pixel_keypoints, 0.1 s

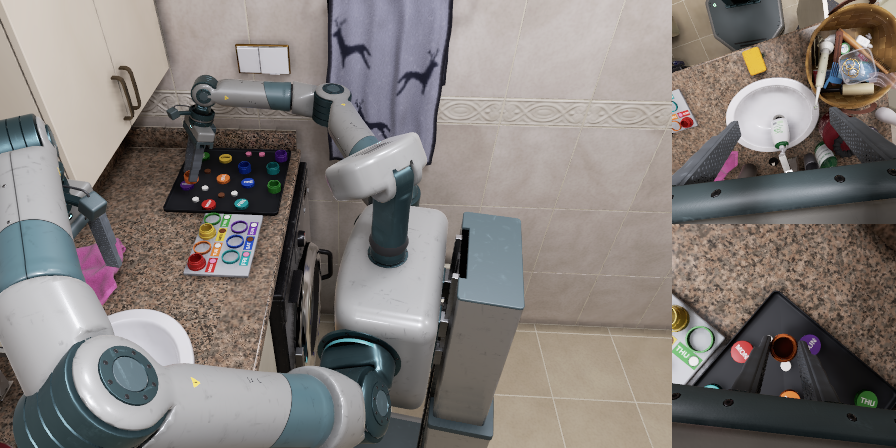R -425 -149 1586, -30 80 52, -47 -60 65, 38. L -371 103 813, 1 74 67, -22 66 -72, 128. Base. Camera 1918, -1 -74 -67

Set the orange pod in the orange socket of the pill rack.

R363388470360450472354436469 L225514500225659500279549500 B500500500
